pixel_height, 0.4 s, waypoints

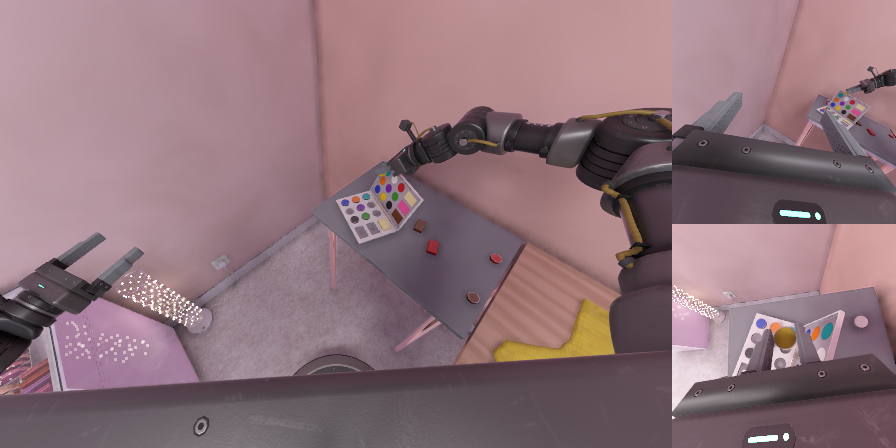R 153 473 591, -52 73 45, 65 0 76, 30. L -453 393 242, 36 7 93, 93 -9 -35, 110. Camera 648, 0 79 61, 100 0 0

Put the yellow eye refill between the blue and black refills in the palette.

R356195083500497500490 L114246255
